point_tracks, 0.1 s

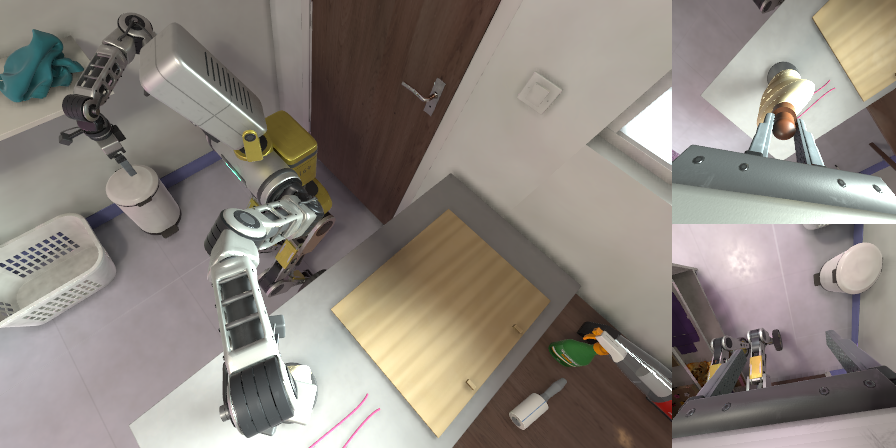R -669 -202 1018, -8 45 89, -66 -69 30, 110. L -93 276 528, -7 45 89, 97 24 -4, 28. Base. Camera 1827, 8 -45 -89
0: (100.1, 131.7, 0.912)
1: (131.4, 172.1, 0.999)
2: (112.3, 145.7, 1.038)
10: (270.2, 393.4, 0.421)
11: (292.2, 396.4, 0.527)
12: (263.6, 388.7, 0.529)
base: (0.000, 0.000, 0.000)

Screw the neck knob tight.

0: (100.1, 131.7, 0.912)
1: (131.4, 172.0, 0.999)
2: (112.4, 145.7, 1.038)
10: (270.3, 393.4, 0.421)
11: (283.8, 393.8, 0.528)
12: (271.8, 391.2, 0.528)
